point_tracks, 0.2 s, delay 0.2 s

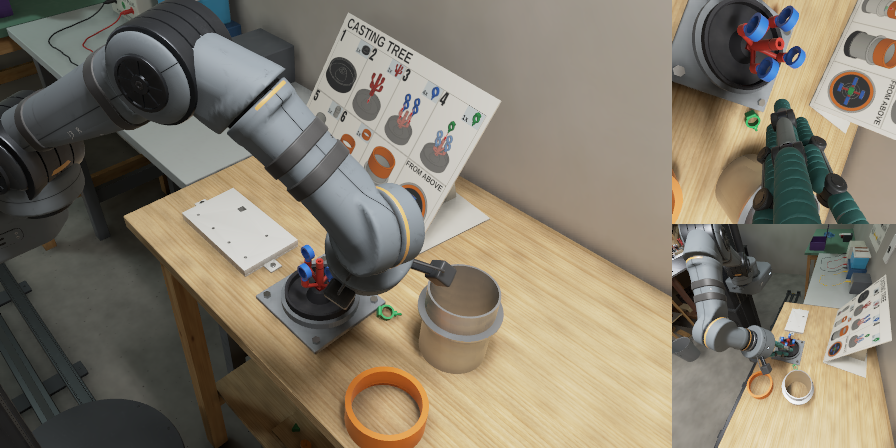R 40 63 838, 1 20 98, -43 -88 18, 17. Base. Camera 1575, 1 -75 -66
0: (366.2, 255.3, 0.721)
1: (368.5, 279.0, 0.835)
2: (357.1, 255.7, 0.842)
base: (0.000, 0.000, 0.000)

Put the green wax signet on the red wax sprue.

0: (395.9, 248.5, 0.753)
1: (390.6, 285.6, 0.859)
2: (366.6, 277.2, 0.860)
